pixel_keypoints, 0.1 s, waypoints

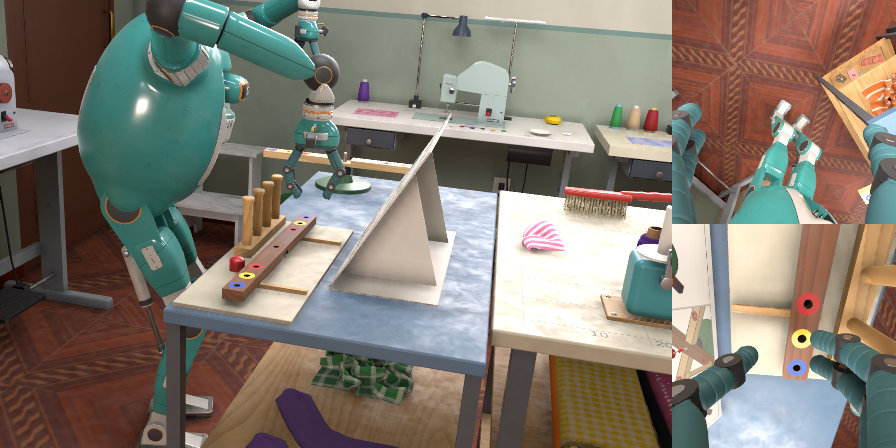R -48 -68 1464, -8 95 31, -99 -10 4, 42, tips 0 -30 146, 12 29 147, -12 29 147. L -96 -477 2241, -7 95 32, 64 29 -71, 126, tips 0 75 145, 12 -74 147, -12 -74 147. Base. Camera 1325, 7 -95 -31

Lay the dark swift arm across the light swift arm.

R458389452468483451440477455t500500500i500500500m500500501 L470209500483274500454264500 B500500500
